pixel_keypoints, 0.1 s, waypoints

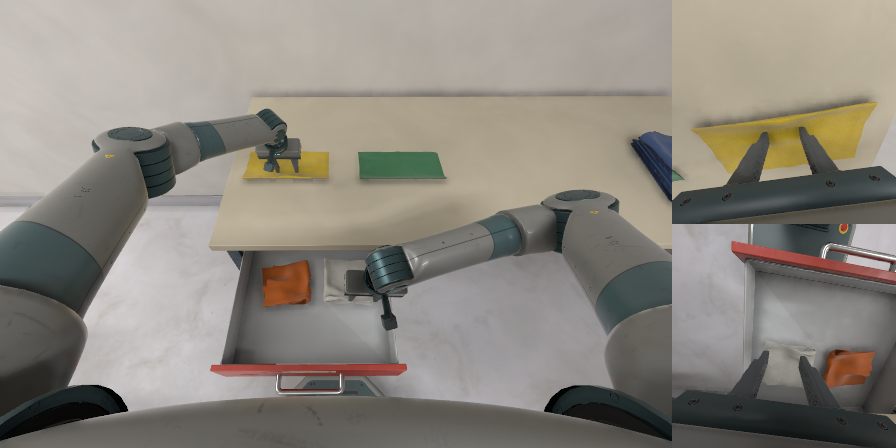R 71 189 729, -9 42 90, -100 -5 -7, 55. L -171 -194 975, 0 22 98, -100 0 0, 55. Base. Head 0 55. Camera 1508, 0 -57 -82

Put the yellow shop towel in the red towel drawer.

R536591501540607500512605501 L445394508442418507460418507 B500500500 E498499
